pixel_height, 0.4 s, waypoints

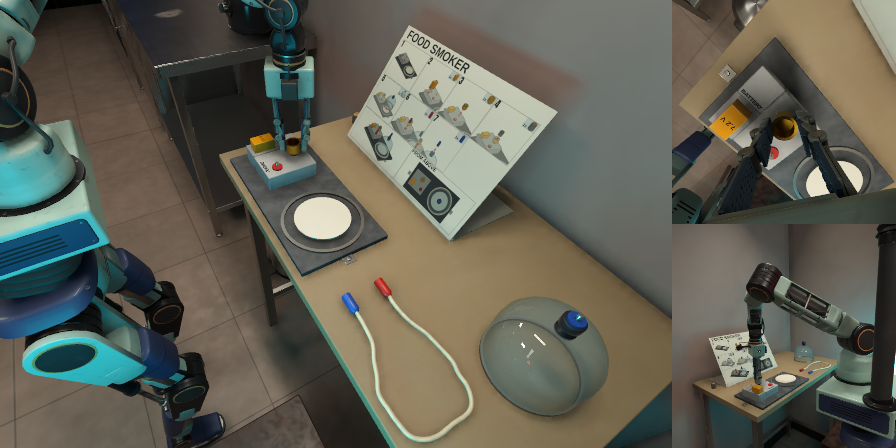R -77 502 709, 0 100 0, 100 0 6, 35. Base. Camera 586, 3 74 67, 100 -4 0

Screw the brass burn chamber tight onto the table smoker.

R292141082499599499489 B500500500
